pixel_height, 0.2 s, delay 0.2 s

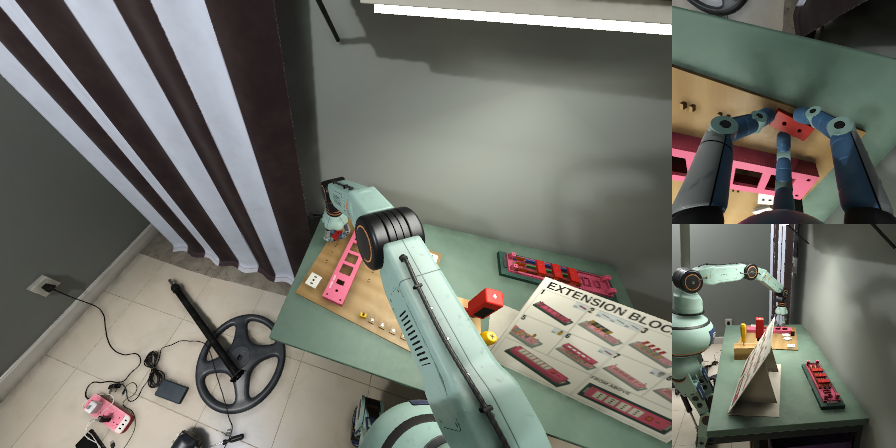R -4 780 539, 0 100 1, 59 -1 81, 26, tips 0 -21 147, 18 11 148, -19 10 148. Base. Camera 804, 0 79 61, 100 0 0

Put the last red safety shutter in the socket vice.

R334234026500500500484t500504498i493496497m507497497
